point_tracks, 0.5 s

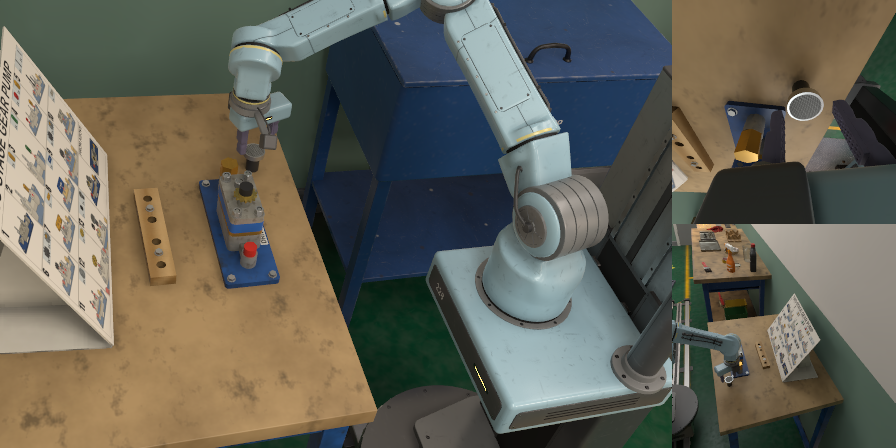R -162 -138 1554, -17 70 69, 79 -32 52, 49. Camera 1071, 17 -70 -69
0: (250.7, 90.4, 1.471)
1: (226.8, 150.4, 1.536)
2: (259.7, 139.9, 1.572)

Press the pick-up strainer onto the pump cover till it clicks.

0: (250.8, 98.5, 1.485)
1: (227.1, 157.7, 1.550)
2: (259.7, 147.1, 1.586)
